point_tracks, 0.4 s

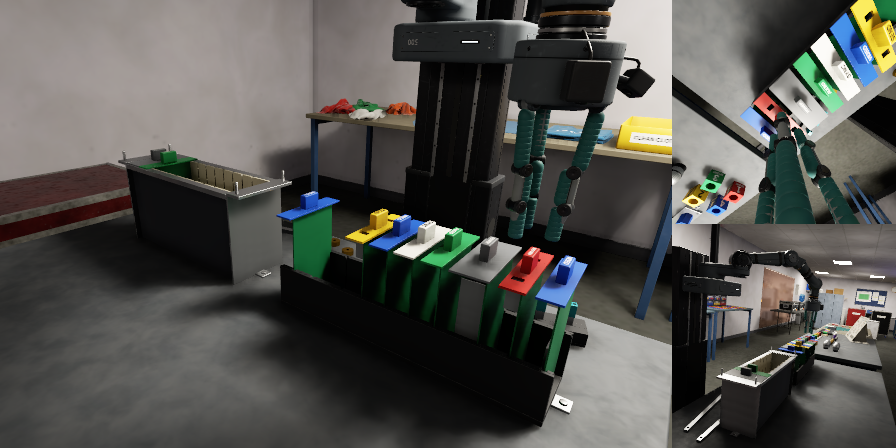R 231 0 505, -2 93 37, -79 -24 57, 32. Base. Camera 408, 2 -93 -36
0: (552.5, 118.7, 0.461)
1: (555.0, 228.2, 0.490)
2: (509.1, 217.6, 0.519)
base: (0.000, 0.000, 0.000)

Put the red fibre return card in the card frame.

0: (547.3, 146.4, 0.475)
1: (549.9, 251.3, 0.504)
2: (505.5, 239.6, 0.533)
